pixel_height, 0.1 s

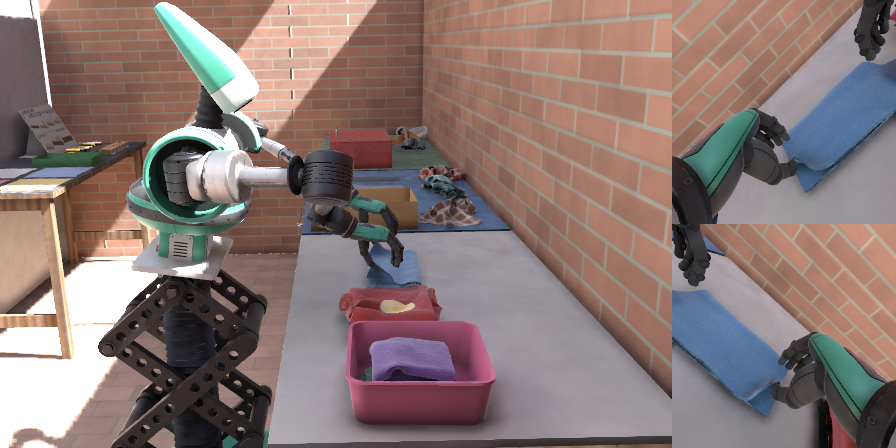R 111 540 1577, 30 95 6, 93 -31 18, 32, tips 15 23 124, 21 70 125, 4 71 125, -12 71 122, -28 73 109. L 119 541 1805, 29 95 -9, -91 30 28, 33, tips 15 -23 124, 21 -70 125, 4 -71 126, -13 -71 122, -28 -73 109. Base. Camera 600, -1 27 96, 100 2 0

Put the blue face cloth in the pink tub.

R383255079499497505499t500500500i500501500m500501500r500500500l499499500 L379231077502501504501t500501500i500500500m500500500r500500500l500500500 B500500500
